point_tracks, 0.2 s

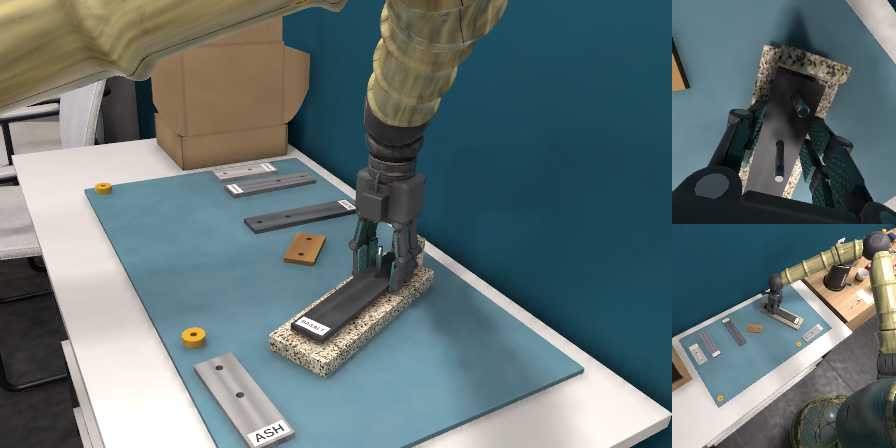R 68 62 903, -4 89 45, 82 29 -50, 50. Base. Camera 515, 5 -89 -45
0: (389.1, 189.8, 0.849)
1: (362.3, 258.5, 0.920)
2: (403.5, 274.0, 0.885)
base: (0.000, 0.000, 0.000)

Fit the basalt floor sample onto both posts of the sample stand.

0: (389.0, 195.3, 0.853)
1: (356.8, 261.4, 0.928)
2: (408.0, 281.2, 0.884)
